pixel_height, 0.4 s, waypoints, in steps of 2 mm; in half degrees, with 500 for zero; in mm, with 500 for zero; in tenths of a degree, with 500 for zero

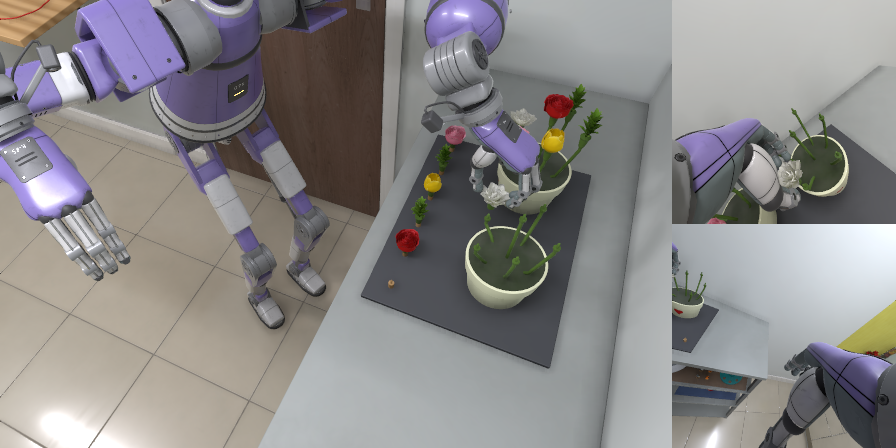R -318 470 351, 0 100 0, 65 0 -76, 96, tips 15 -12 123, 21 106 124, 4 106 125, -13 107 122. L 225 610 506, 0 100 0, -87 0 49, 40, tips 15 -18 124, 24 -73 126, 6 -72 125, -10 -43 55. Base. Camera 1666, -4 80 59, 100 5 0

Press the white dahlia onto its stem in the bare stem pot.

L495195523500500500485t501482497i498509497m501509497r500500500 B500500500
